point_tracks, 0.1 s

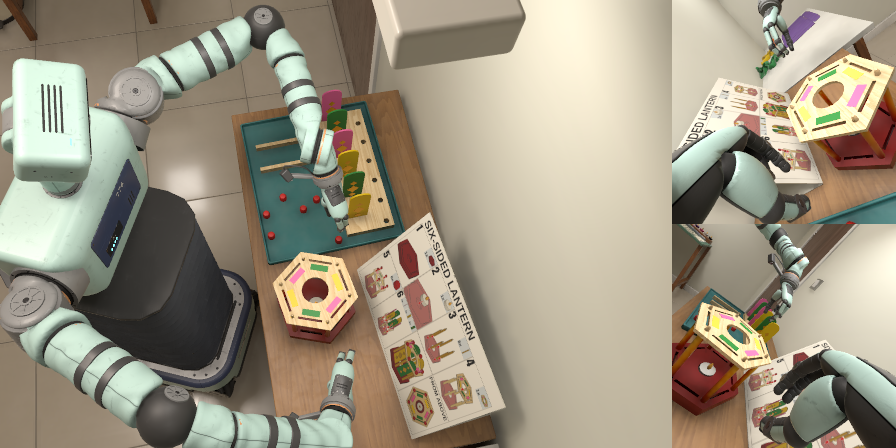R 11 296 1221, 3 7 100, 29 -95 6, 25, tips 13 21 104, 18 58 105, 3 59 105. L -3 -8 1355, -2 39 92, -52 -79 32, 18, tips 13 -18 105, 13 -61 105, 5 -36 62. Base. Camera 1439, 2 -39 -92
0: (338.8, 379.1, 1.101)
1: (337.1, 379.0, 1.220)
2: (343.6, 357.5, 1.222)
3: (0.013, 0.021, 0.104)
4: (0.018, 0.058, 0.105)
5: (0.003, 0.059, 0.105)
10: (334.9, 196.6, 1.245)
11: (329.3, 213.1, 1.361)
12: (338.0, 226.3, 1.349)
13: (0.013, -0.018, 0.105)
14: (0.013, -0.061, 0.105)
15: (0.005, -0.036, 0.062)
base: (0.000, 0.000, 0.000)

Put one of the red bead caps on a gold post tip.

0: (338.8, 379.1, 1.101)
1: (337.1, 379.1, 1.220)
2: (343.6, 357.5, 1.222)
5: (0.004, 0.059, 0.105)
10: (336.1, 197.0, 1.265)
11: (329.9, 213.9, 1.381)
12: (340.7, 225.6, 1.370)
